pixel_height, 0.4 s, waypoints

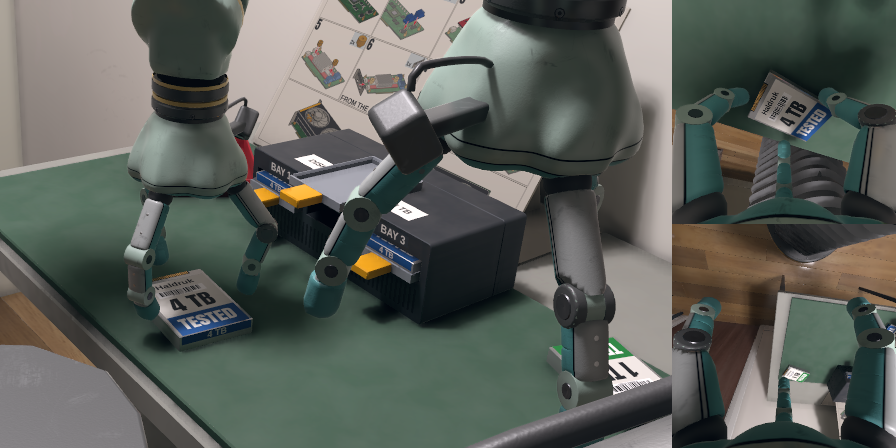R 95 232 398, 0 100 0, -31 0 95, 142, tips 0 -82 147, 71 41 147, -71 41 147. L -94 406 731, 0 100 0, 100 0 7, 88, tips 0 52 146, 45 -26 146, -45 -26 147. Camera 448, 4 43 90, 100 -9 0

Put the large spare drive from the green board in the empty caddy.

R491321216 L185289029500500500501t500501500i501499500m499500500
